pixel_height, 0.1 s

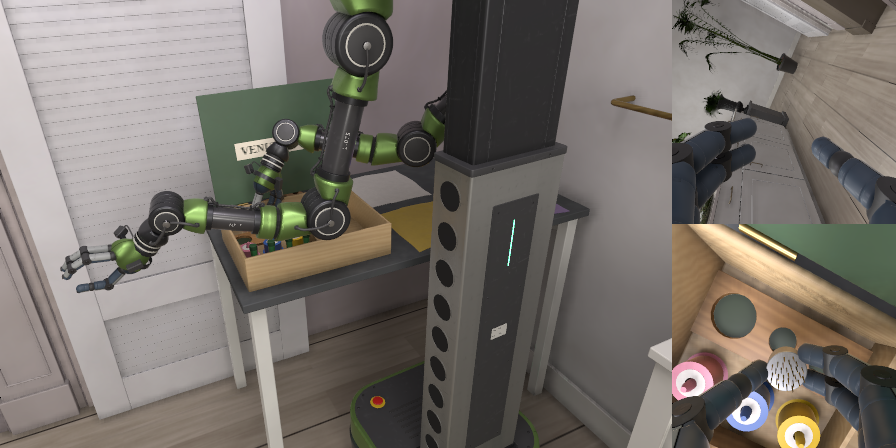R -224 627 1272, -17 98 14, 55 -3 84, 23, tips 0 -20 145, 12 19 147, -12 20 146. L -567 570 879, -88 22 -41, 5 93 37, 44, tips 0 31 146, 12 -30 147, -12 -30 147. Base. Camera 715, -2 46 89, 100 4 0

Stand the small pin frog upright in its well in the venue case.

R262222058498500499485t500514495i500487496m500488496 L076278145500500500501t500500500i500499500m500499500 B500500500
